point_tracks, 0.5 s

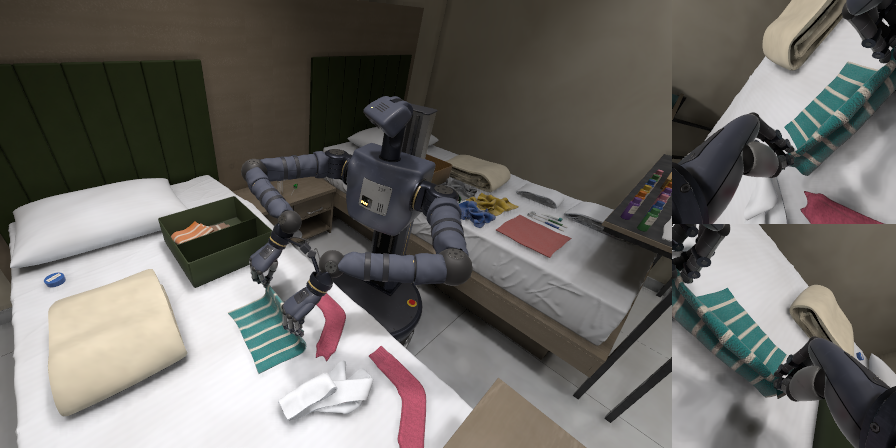R -231 191 1039, -12 77 63, -70 38 -60, 0, tips 16 41 125, 22 54 127, 2 50 126, -13 47 122, -28 49 109. L -110 290 901, -1 87 50, 90 -22 39, 0, tips 16 -41 125, 23 -55 127, 5 -53 125, -13 -47 121, -28 -49 109. Base. Camera 1437, 7 -83 -56
0: (264.2, 255.3, 0.964)
1: (267.5, 279.5, 1.045)
2: (262.4, 282.5, 1.033)
3: (0.016, 0.041, 0.125)
4: (0.022, 0.054, 0.127)
5: (0.002, 0.050, 0.126)
6: (-0.013, 0.047, 0.122)
7: (-0.028, 0.049, 0.109)
10: (293.9, 292.8, 0.841)
11: (299.7, 323.4, 0.905)
12: (293.1, 325.8, 0.897)
13: (0.016, -0.041, 0.125)
14: (0.023, -0.055, 0.127)
15: (0.005, -0.053, 0.125)
16: (-0.013, -0.047, 0.121)
17: (-0.028, -0.049, 0.109)
base: (0.000, 0.000, 0.000)

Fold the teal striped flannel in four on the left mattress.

0: (254.0, 263.0, 0.959)
1: (260.0, 285.3, 1.045)
2: (254.8, 288.5, 1.034)
3: (0.021, 0.083, 0.100)
4: (0.018, 0.026, 0.112)
5: (0.005, 0.039, 0.119)
7: (-0.028, 0.048, 0.109)
10: (281.6, 303.2, 0.835)
11: (290.7, 332.4, 0.900)
12: (284.1, 335.1, 0.893)
13: (0.021, -0.082, 0.100)
14: (0.018, -0.027, 0.114)
15: (0.005, -0.043, 0.120)
16: (-0.012, -0.047, 0.121)
